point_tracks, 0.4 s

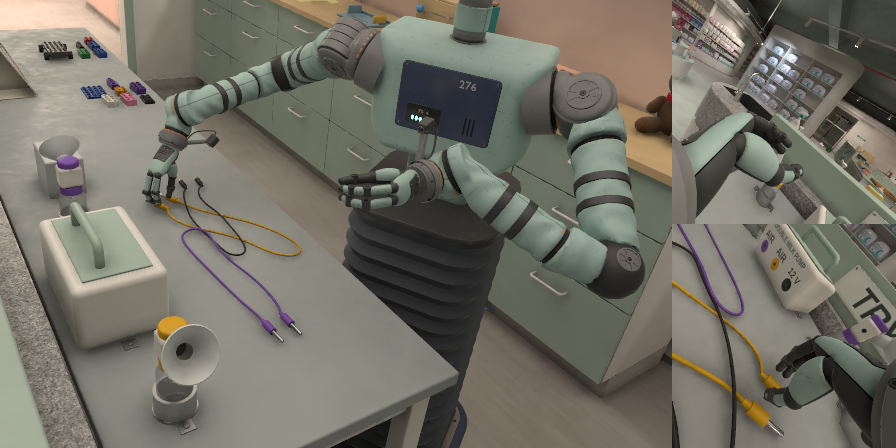R -388 -60 1362, -12 86 50, -44 41 -80, 26, tips 13 20 105, 18 58 105, 4 59 105. L 16 -54 875, -100 -1 -3, -2 -46 89, 26, tips 13 -20 104, 18 -58 105, 3 -59 105. Base. Camera 708, 11 -86 -51
0: (160.4, 146.7, 1.301)
1: (168.6, 192.3, 1.380)
2: (154.9, 199.9, 1.343)
3: (0.013, 0.020, 0.105)
4: (0.018, 0.058, 0.105)
5: (0.004, 0.059, 0.105)
10: (428.8, 186.9, 0.879)
11: (345.3, 179.3, 0.896)
12: (346.4, 192.0, 0.855)
13: (0.013, -0.020, 0.104)
14: (0.018, -0.058, 0.105)
15: (0.003, -0.059, 0.105)
base: (0.000, 0.000, 0.000)

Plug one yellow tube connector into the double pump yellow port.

0: (160.8, 155.9, 1.313)
1: (169.4, 200.6, 1.392)
2: (155.8, 208.4, 1.355)
5: (0.003, 0.059, 0.104)
10: (429.0, 187.2, 0.879)
11: (345.5, 179.5, 0.896)
12: (346.7, 192.3, 0.855)
13: (0.012, -0.020, 0.104)
14: (0.017, -0.058, 0.105)
15: (0.004, -0.059, 0.105)
